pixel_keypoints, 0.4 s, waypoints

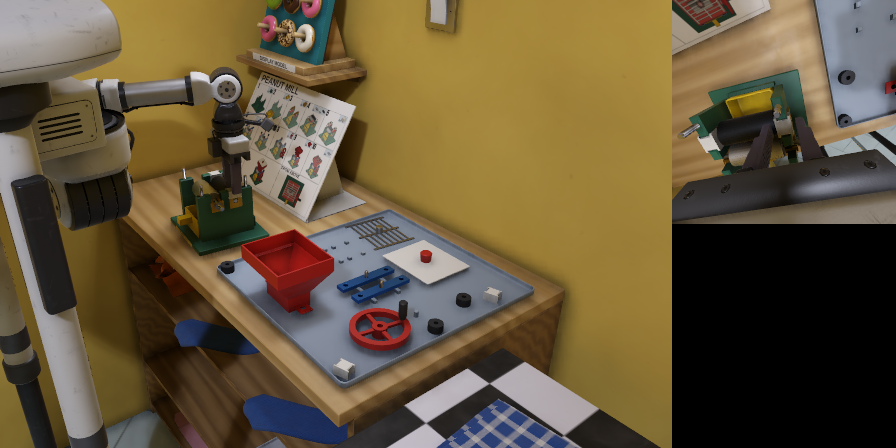R -229 -86 1396, -1 89 45, 51 39 -76, 32. Base. Camera 693, 1 -89 -46

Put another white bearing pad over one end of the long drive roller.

R394352485393424488403437483 B500500500
